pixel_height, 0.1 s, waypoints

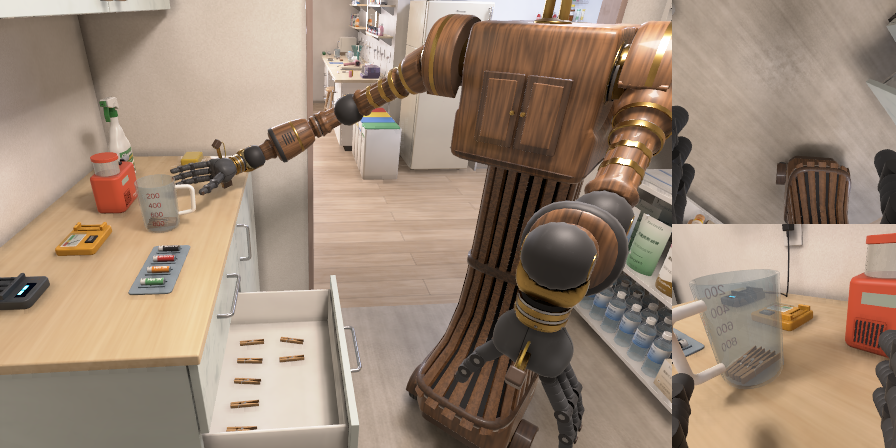R -415 476 1162, -68 12 -72, -72 0 69, 126, tips 0 -75 145, 23 74 147, 0 74 147, -23 74 147. L 255 480 411, 0 100 0, -77 0 64, 126, tips 0 76 145, 23 -74 147, 0 -74 147, -23 -74 147. Camera 922, 1 46 89, 100 -2 0

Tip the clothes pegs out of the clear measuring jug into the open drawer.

R189183446501499501500t500500500i500500500m500500500r500500500 L512399442500500500500
